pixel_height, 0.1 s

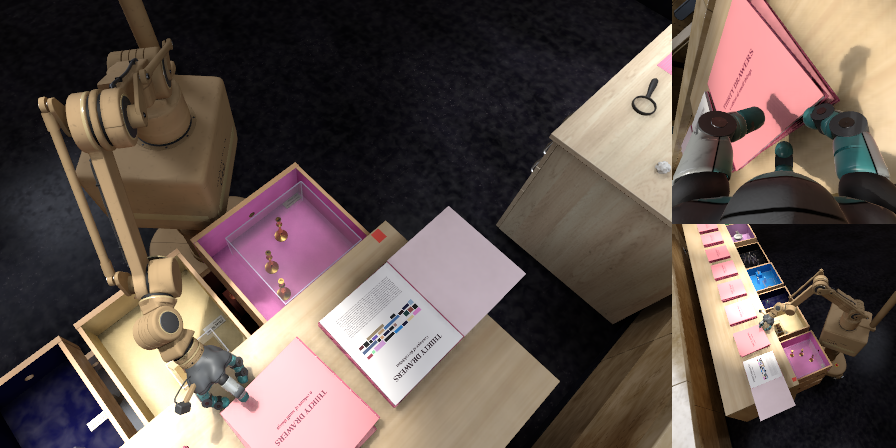R -193 1095 156, 62 65 -44, -55 76 35, 47, tips 0 -34 119, 29 17 120, -29 17 120. Camera 1151, 2 89 45, 100 -2 0

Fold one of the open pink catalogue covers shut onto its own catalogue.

R231386056500500500499t500500500i500500500m500500499
